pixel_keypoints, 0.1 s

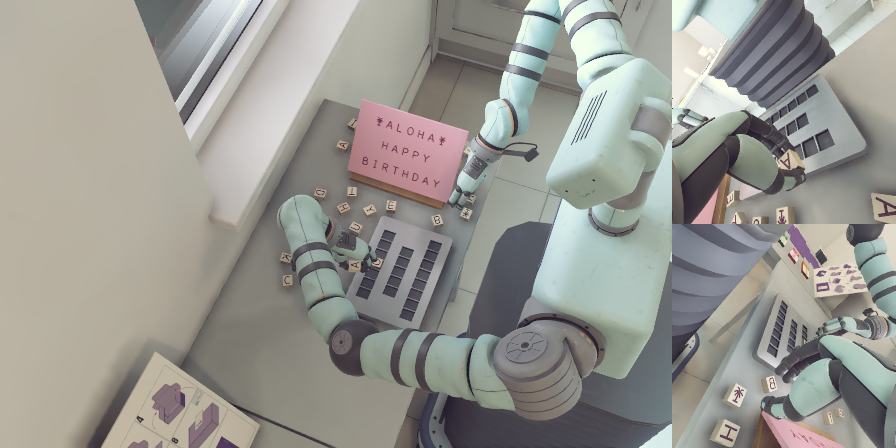R 268 -56 1528, -3 42 91, -66 67 -34, 28, tips 13 19 104, 18 60 105, 3 60 105. L 39 86 1491, 6 48 88, -100 -3 8, 21, tips 13 -23 105, 18 -56 106, 4 -56 106. Base. Camera 1403, -6 -49 -87

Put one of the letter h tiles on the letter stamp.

R647406520639436519630461518t500500500i500499500m500501500 L526532498522570498534575497t500495499i500503499m500502499 B500500500
